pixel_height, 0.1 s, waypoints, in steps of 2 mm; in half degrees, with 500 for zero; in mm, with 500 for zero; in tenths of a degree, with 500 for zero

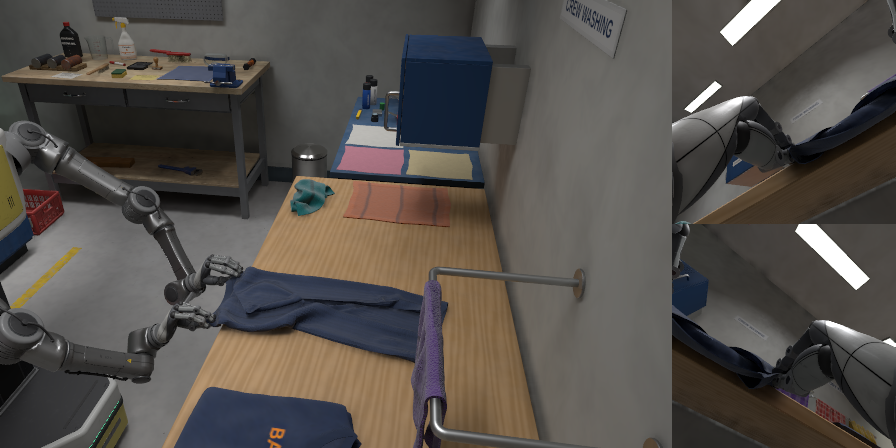R -331 938 1079, 99 1 -15, 1 -100 0, 0, tips 16 38 135, 25 52 135, 9 56 137, -11 52 132. L -293 936 1285, 99 1 -15, -1 100 0, 0, tips 16 -39 135, 25 -52 135, 9 -55 136, -11 -51 131. Base. Camera 1749, 0 51 86, 100 -1 0

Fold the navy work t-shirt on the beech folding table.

R205312418502500513501t505539482i494481490m496485492r500501500 L232266419502500513500t505462482i495519490m496513493r500500500 B499500500
